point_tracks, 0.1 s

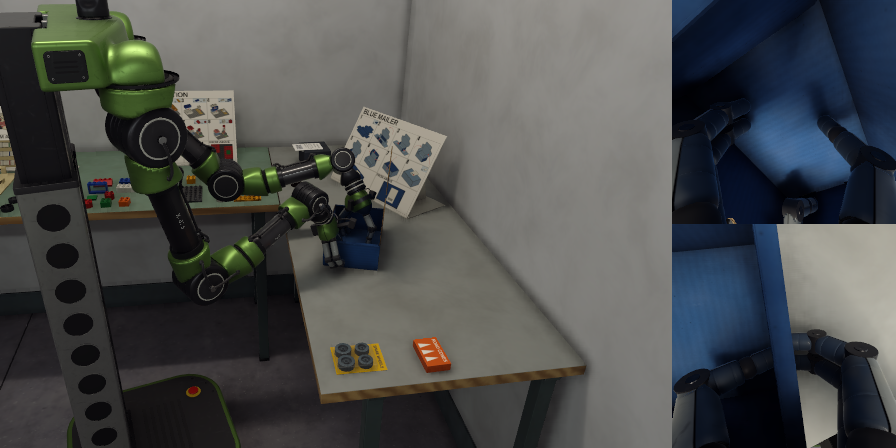R 12 115 1526, 30 91 29, -18 35 -92, 3, tips 0 -12 123, 12 7 129, -12 8 129. L 63 36 1660, -3 88 47, 73 34 -59, 72, tips 0 45 145, 12 -43 146, -12 -44 146. Base. Camera 1613, 4 -89 -46
0: (326.3, 224.9, 1.492)
1: (339.8, 261.8, 1.536)
2: (338.4, 265.2, 1.515)
3: (0.000, -0.012, 0.123)
4: (0.012, 0.007, 0.129)
5: (-0.012, 0.008, 0.129)
10: (357.5, 199.5, 1.604)
11: (366.9, 240.0, 1.633)
12: (344.5, 229.5, 1.687)
13: (0.000, 0.045, 0.145)
14: (0.012, -0.043, 0.146)
15: (-0.012, -0.044, 0.146)
base: (0.000, 0.000, 0.000)

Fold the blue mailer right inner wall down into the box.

0: (326.7, 228.7, 1.501)
1: (339.6, 265.8, 1.544)
2: (338.4, 268.7, 1.525)
3: (0.000, -0.005, 0.121)
4: (0.012, -0.006, 0.123)
5: (-0.012, -0.007, 0.123)
10: (356.8, 205.3, 1.612)
11: (366.2, 245.9, 1.640)
12: (342.8, 234.5, 1.696)
13: (0.000, 0.049, 0.146)
14: (0.012, -0.045, 0.147)
15: (-0.012, -0.043, 0.148)
